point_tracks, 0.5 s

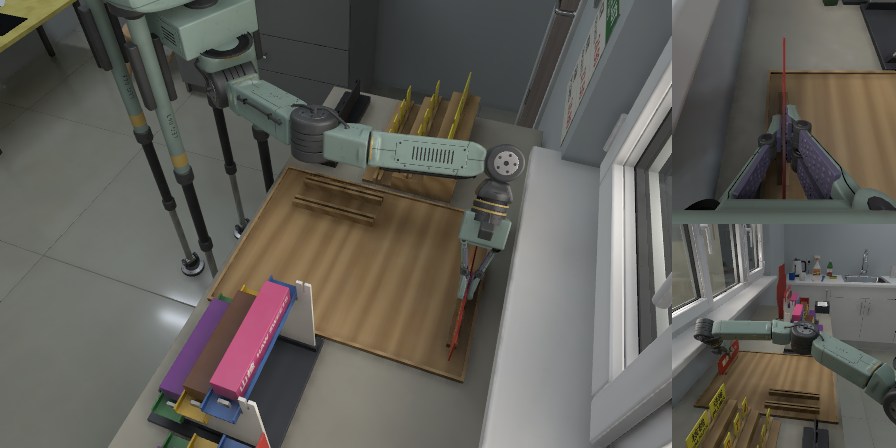R 249 124 954, -22 96 17, -94 -26 22, 2. Base. Camera 897, 0 -64 -76
0: (482.9, 228.0, 0.933)
1: (471.5, 290.0, 0.951)
2: (459.9, 286.7, 0.956)
base: (0.000, 0.000, 0.000)

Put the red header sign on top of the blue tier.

0: (463.6, 213.1, 0.865)
1: (451.1, 280.1, 0.884)
2: (439.7, 276.8, 0.888)
